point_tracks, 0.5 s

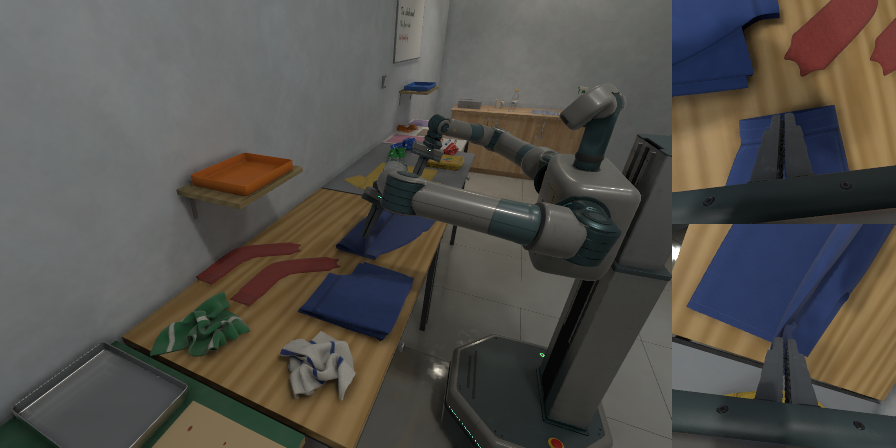R 348 -195 1543, -30 83 46, -95 -32 -5, 4. L 108 37 1272, -38 88 28, -83 -46 32, 4. Base. Camera 1479, -1 -88 -48
0: (424.0, 154.7, 1.488)
1: (415.2, 180.4, 1.544)
2: (410.2, 178.6, 1.543)
10: (377.9, 204.0, 1.239)
11: (361.5, 231.6, 1.276)
12: (367.1, 234.6, 1.268)
base: (0.000, 0.000, 0.000)

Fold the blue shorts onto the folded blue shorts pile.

0: (430.9, 164.8, 1.491)
1: (422.4, 190.1, 1.547)
2: (418.1, 189.3, 1.539)
10: (380.2, 210.2, 1.231)
11: (363.5, 236.7, 1.277)
12: (368.7, 239.8, 1.270)
